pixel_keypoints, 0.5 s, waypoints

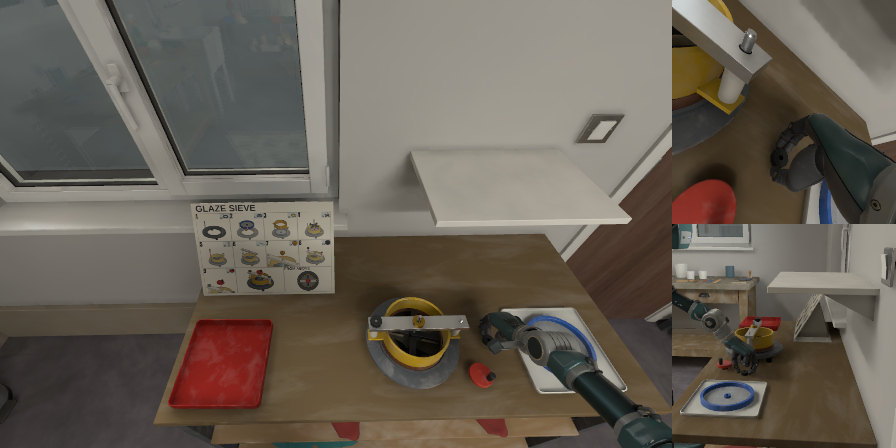R 428 322 806, 1 71 71, -4 -71 71, 29, tips 16 24 125, 24 67 125, 6 68 125, -10 43 56, -22 42 51. Base. Camera 821, 0 -71 -71

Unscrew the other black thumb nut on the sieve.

R664605384646661388643626406t500493500i500508500m500507500r500498507l501497507 B500500500
